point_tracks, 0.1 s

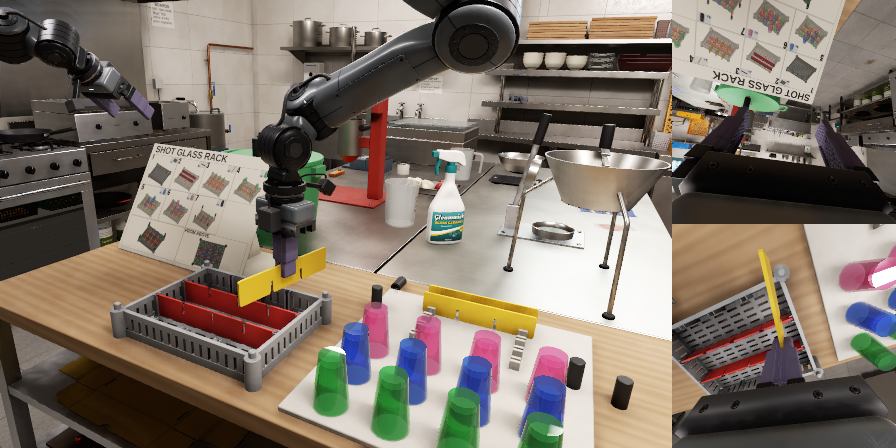R -87 76 792, -2 95 31, 77 21 -60, 3. L -477 -262 1066, 28 40 87, -92 -14 36, 94. Base. Camera 1307, 3 -95 -31
0: (283.9, 199.7, 0.755)
1: (280.0, 265.2, 0.799)
2: (289.3, 268.8, 0.785)
10: (90.7, 74.5, 0.961)
11: (110.7, 108.6, 1.086)
12: (148.2, 111.1, 1.046)
base: (0.000, 0.000, 0.000)

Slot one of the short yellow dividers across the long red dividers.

0: (266.4, 201.3, 0.754)
1: (263.3, 267.3, 0.796)
2: (272.5, 269.9, 0.786)
10: (90.8, 74.3, 0.961)
11: (110.8, 108.5, 1.087)
12: (148.3, 110.9, 1.046)
